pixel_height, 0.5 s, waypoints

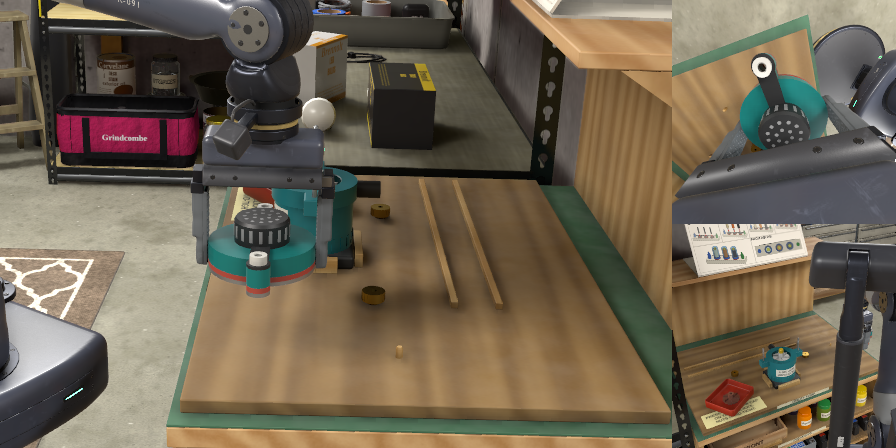R -59 399 979, -1 100 0, -100 -1 -1, 104. Camera 525, 1 35 94, 100 -3 0

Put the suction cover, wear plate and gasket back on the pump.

R275160201500500500486
